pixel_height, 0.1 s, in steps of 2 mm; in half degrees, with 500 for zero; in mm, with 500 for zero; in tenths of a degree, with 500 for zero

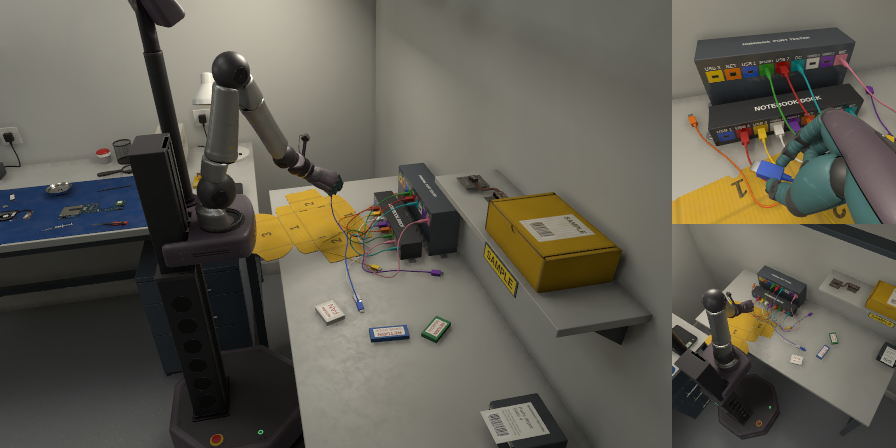R -34 810 1538, 22 82 53, 93 0 -38, 5, tips 17 32 124, 16 60 125, 7 44 65, -10 42 58, -21 41 53. Base. Camera 1819, -2 53 85, 100 4 0

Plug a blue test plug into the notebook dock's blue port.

R336192485499524501495t500506499i501494498m500500500r500500499l500500500
